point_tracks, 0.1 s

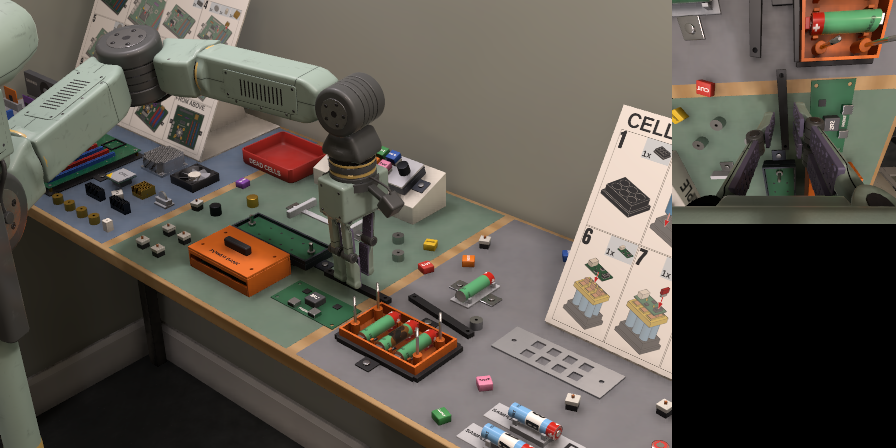R 29 59 1562, 4 87 50, -74 36 -57, 23. Base. Camera 856, -5 -87 -49
0: (352.7, 189.7, 1.503)
1: (367.1, 259.7, 1.574)
2: (344.4, 271.6, 1.550)
base: (0.000, 0.000, 0.000)

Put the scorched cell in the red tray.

0: (357.8, 177.6, 1.474)
1: (372.5, 250.6, 1.543)
2: (346.7, 258.0, 1.529)
